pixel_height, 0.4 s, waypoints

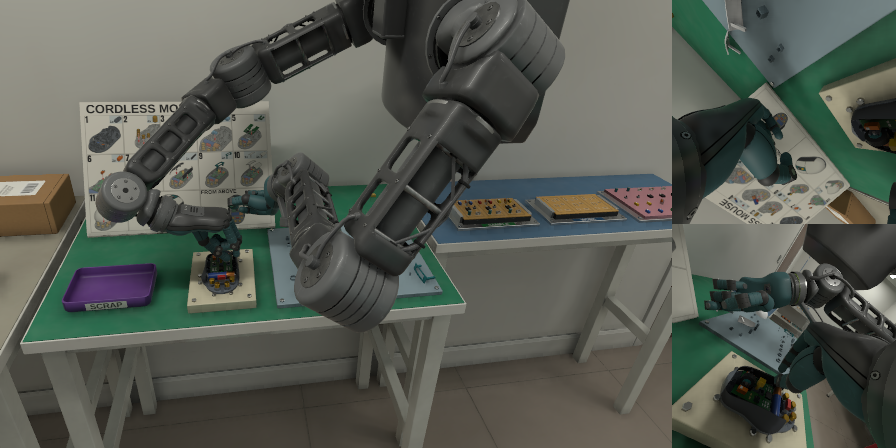R -180 525 778, 38 92 8, 90 -39 20, 0, tips 16 37 124, 16 57 126, 6 43 70, -10 40 65. L -197 500 916, -96 24 16, -28 -61 -74, 14, tips 17 -26 107, 17 -67 108, 6 -43 75, -10 -41 66. Base. Camera 587, 2 50 87, 100 -5 0

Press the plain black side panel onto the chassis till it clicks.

R230252061498500510500t499505500i500494500m500500503r500500500 L232207087500500500501t500500500i500500500m500500500r500500499
